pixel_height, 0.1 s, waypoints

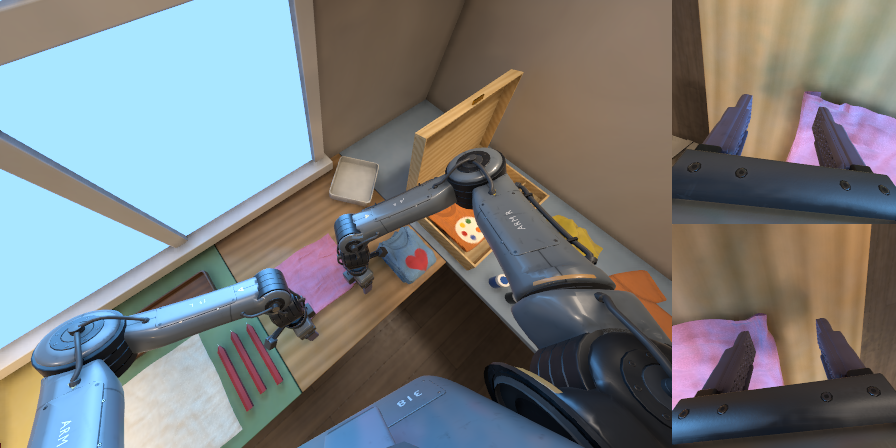R 82 782 125, 16 97 -20, 59 -25 -77, 66. L -90 782 -14, 15 97 -20, -59 25 76, 66. Base. Head -25 67. Camera 846, 0 92 40, 100 0 0

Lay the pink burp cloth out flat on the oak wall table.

R355278062500500500482 L306319062500500499483 B500500500
